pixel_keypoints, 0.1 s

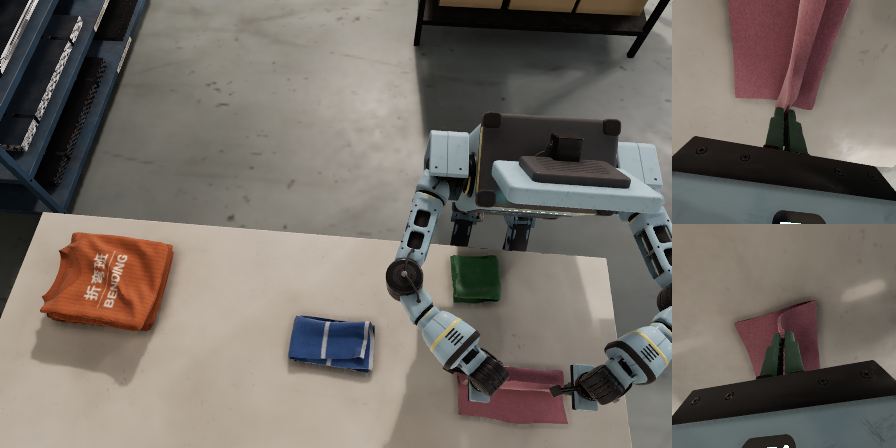R 372 433 1468, 3 34 94, 10 -94 33, 5. L 636 452 1452, 3 35 94, 10 -93 35, 4. Base. Camera 2418, -3 -46 -89

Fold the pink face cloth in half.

R641748505632758504632740506 L746761505728756504729765506
